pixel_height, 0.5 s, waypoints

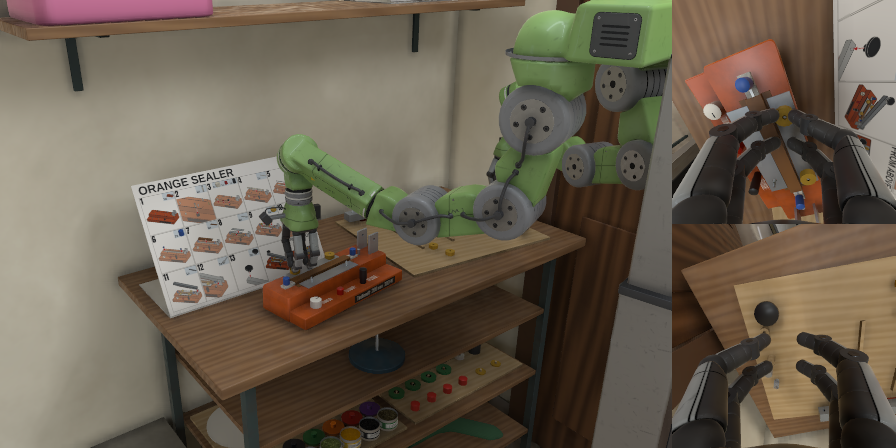R 469 581 1647, 0 100 0, -93 0 -36, 28, tips 18 -22 146, 18 22 146, -18 22 147, -18 -22 147. L -86 628 1289, -1 100 0, -41 0 91, 9, tips 18 11 146, 18 -13 146, -18 -11 146, -18 12 146. Base. Camera 716, 0 38 92, 100 1 0

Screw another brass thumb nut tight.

R507188135t500500500i500500500m500501500r500500500 L298267083499639499499t500501501i500501500m500500500r500500500 B500500500
